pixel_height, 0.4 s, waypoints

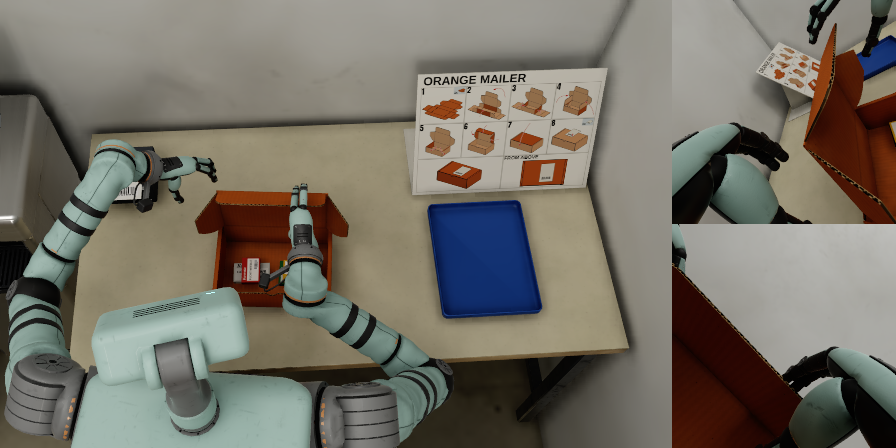R -37 1315 732, -1 65 76, -1 -76 65, 72, tips 13 -3 105, 18 81 106, 3 82 105. L -247 1340 794, 22 97 -1, -80 18 -57, 66, tips 13 0 104, 18 -78 105, 3 -79 106. Base. Camera 1572, 2 88 47, 100 -3 0

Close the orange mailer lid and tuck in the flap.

R342209255453474491483t500513501i500492501m500495501 L199189226494501492500t500500500i500500500m500500500 B500500500
